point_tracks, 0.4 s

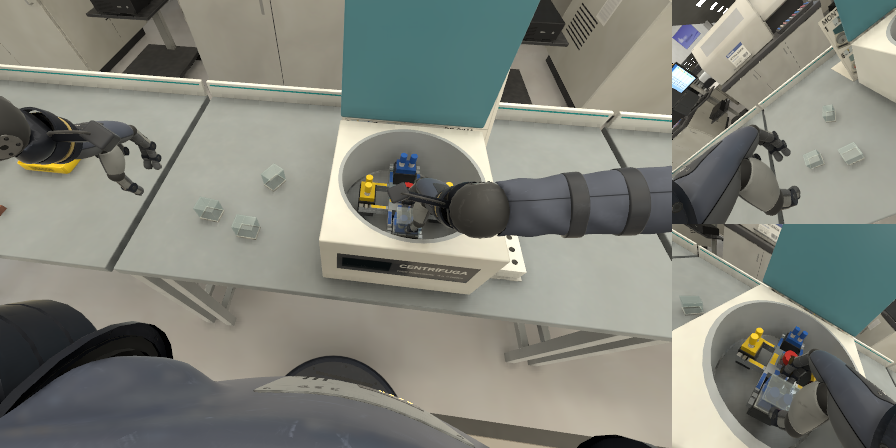R 151 -13 586, -17 49 85, 14 -84 52, 34, tips 15 21 124, 24 70 125, 6 70 124, -10 43 56, -22 42 51. L -342 -87 509, 0 52 85, -6 85 -52, 44, tips 15 -17 124, 24 -76 126, 7 -76 125, -10 -40 66, -21 -39 59. Base. Camera 666, 0 -53 -85
0: (436.5, 180.1, 0.484)
1: (408.5, 227.7, 0.572)
2: (408.7, 205.8, 0.600)
3: (0.015, 0.021, 0.124)
4: (0.024, 0.070, 0.125)
5: (0.006, 0.070, 0.124)
6: (-0.010, 0.043, 0.056)
7: (-0.022, 0.042, 0.051)
10: (95.0, 118.1, 0.407)
11: (135.5, 188.4, 0.492)
12: (150.2, 161.2, 0.525)
13: (0.015, -0.017, 0.124)
14: (0.024, -0.076, 0.126)
15: (0.007, -0.076, 0.125)
16: (-0.010, -0.040, 0.066)
17: (-0.021, -0.039, 0.059)
base: (0.000, 0.000, 0.000)

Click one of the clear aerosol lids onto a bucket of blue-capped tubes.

0: (435.2, 181.4, 0.489)
1: (408.1, 225.9, 0.580)
2: (408.2, 210.3, 0.601)
3: (0.017, 0.046, 0.117)
4: (0.022, 0.059, 0.122)
5: (0.006, 0.059, 0.120)
6: (-0.011, 0.043, 0.056)
7: (-0.021, 0.041, 0.052)
10: (105.0, 114.3, 0.414)
11: (143.5, 185.2, 0.499)
12: (156.7, 156.9, 0.534)
13: (0.015, -0.014, 0.124)
14: (0.024, -0.079, 0.126)
15: (0.007, -0.079, 0.125)
